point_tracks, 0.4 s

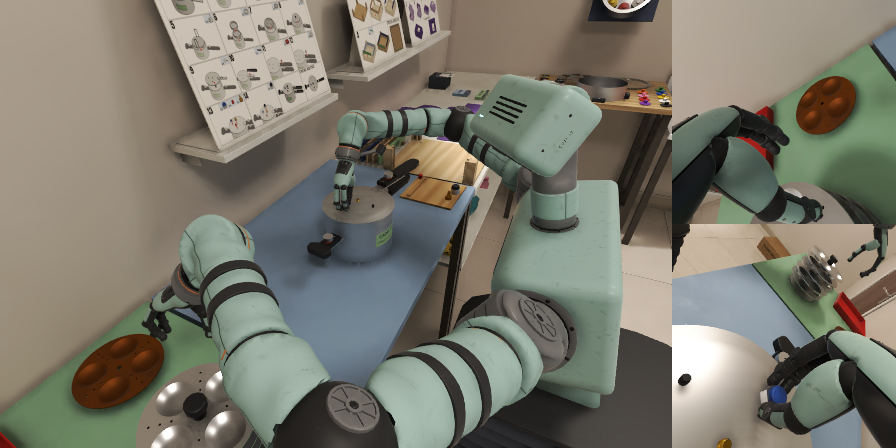R 26 -51 1016, 6 83 55, -43 52 -73, 16, tips 13 23 104, 20 50 105, 5 52 105. L -236 169 609, 5 83 56, 99 1 -10, 59, tips 12 -4 104, 18 -75 105, 3 -76 105. Base. Camera 685, -5 -83 -56
0: (342.4, 161.8, 0.949)
1: (347.5, 200.3, 1.029)
2: (341.9, 206.9, 1.003)
3: (0.013, 0.023, 0.104)
4: (0.020, 0.050, 0.105)
5: (0.005, 0.052, 0.105)
10: (162.6, 272.7, 0.542)
11: (209.8, 331.0, 0.605)
12: (161.9, 329.2, 0.613)
13: (0.012, -0.004, 0.104)
14: (0.018, -0.075, 0.105)
15: (0.003, -0.076, 0.105)
base: (0.000, 0.000, 0.000)

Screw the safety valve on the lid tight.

0: (342.4, 161.5, 0.949)
1: (347.9, 199.6, 1.031)
2: (341.3, 207.2, 1.001)
3: (0.013, 0.019, 0.104)
4: (0.020, 0.053, 0.105)
5: (0.005, 0.055, 0.105)
13: (0.012, -0.003, 0.104)
14: (0.018, -0.076, 0.105)
